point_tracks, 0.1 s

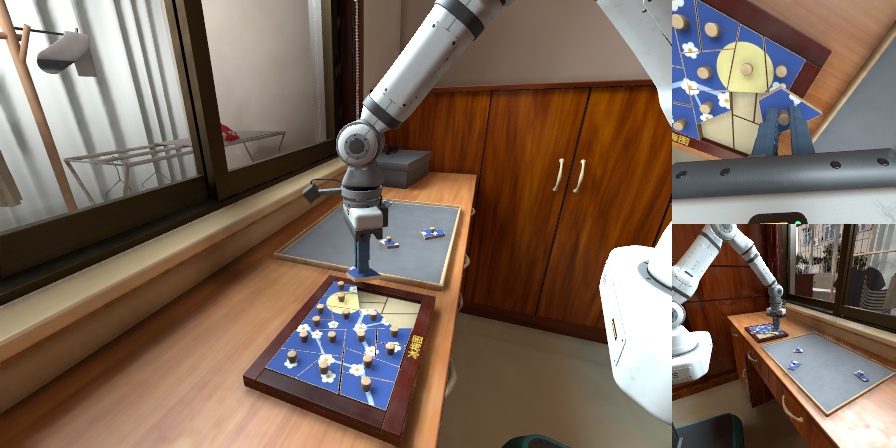R 48 75 603, 3 93 37, -15 -36 92, 11. Camera 369, -3 -93 -37
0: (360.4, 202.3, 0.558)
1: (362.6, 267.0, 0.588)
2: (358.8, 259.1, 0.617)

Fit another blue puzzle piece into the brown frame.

0: (376.3, 209.6, 0.522)
1: (379.6, 276.0, 0.558)
2: (372.3, 271.3, 0.574)
